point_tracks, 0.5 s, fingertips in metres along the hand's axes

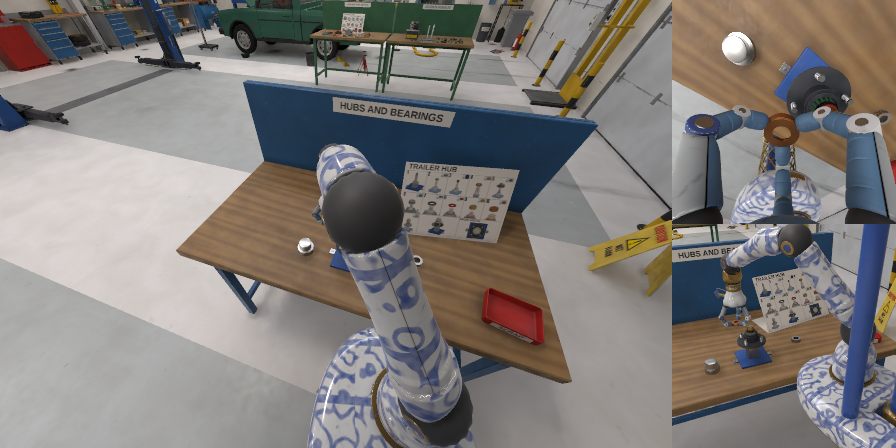R -6 7 743, 0 67 74, 97 17 -15, 32, tips 0 -27 134, 20 10 132, -20 10 131. Base. Camera 760, 0 -67 -75
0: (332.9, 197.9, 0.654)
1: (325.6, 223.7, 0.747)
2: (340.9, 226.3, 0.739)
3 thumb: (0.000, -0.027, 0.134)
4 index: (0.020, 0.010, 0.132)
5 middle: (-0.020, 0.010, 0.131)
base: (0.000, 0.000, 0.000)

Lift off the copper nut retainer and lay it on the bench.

0: (293.5, 211.0, 0.670)
1: (293.3, 235.1, 0.762)
2: (303.5, 237.0, 0.757)
3 thumb: (0.000, -0.020, 0.131)
4 index: (0.008, 0.005, 0.125)
5 middle: (-0.009, 0.005, 0.125)
